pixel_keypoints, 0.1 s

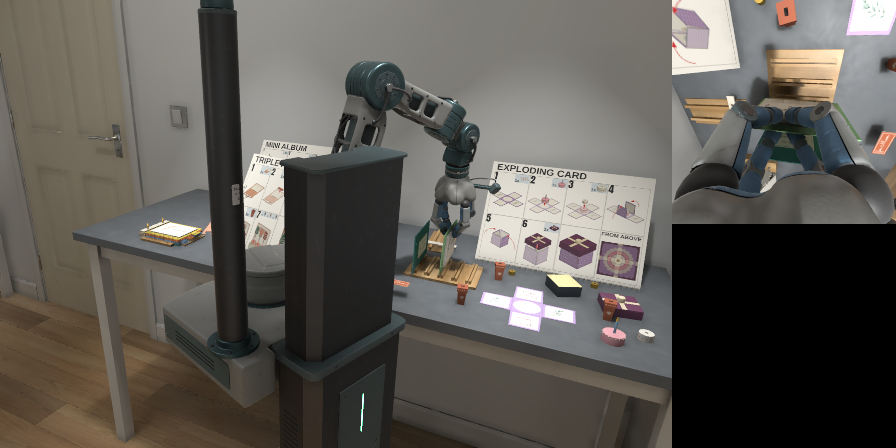R 312 14 1285, 4 88 48, -94 20 -29, 13, tips 0 -15 157, 15 0 157, 0 16 157, -16 0 157. Base. Camera 557, 3 -94 -33

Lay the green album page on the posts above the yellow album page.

R617417490617478490609480492t500502500i497500498m500498499r503500498 B500500500
